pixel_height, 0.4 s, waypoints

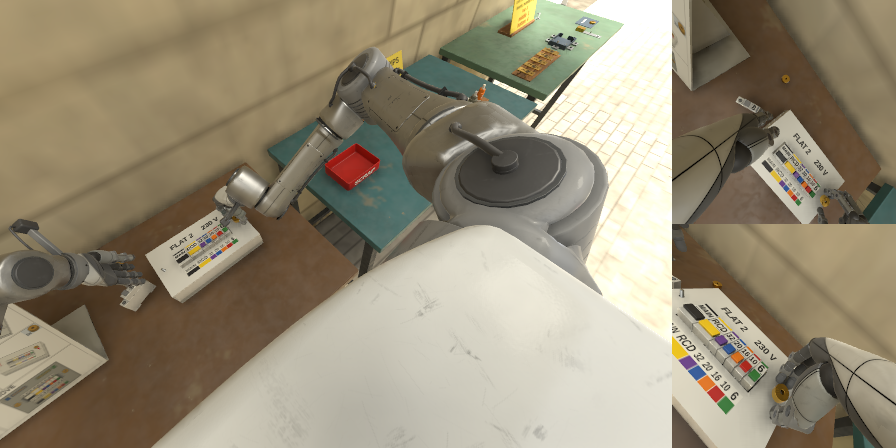R -303 680 442, 1 100 1, -83 0 55, 32, tips 15 26 134, 26 75 136, 7 74 135, -11 43 71. L -448 565 284, 54 45 71, 53 -84 13, 40, tips 30 -104 101, 29 -155 104, 5 -166 111, -19 -156 105. Base. Head -43 58. Camera 759, 0 85 52, 100 0 0

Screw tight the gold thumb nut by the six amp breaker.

R235216079499439501501t500500500i500500500m500499500r500501499 L146246194500500500501t500500500i500500500m500501501r500500500 B500500500
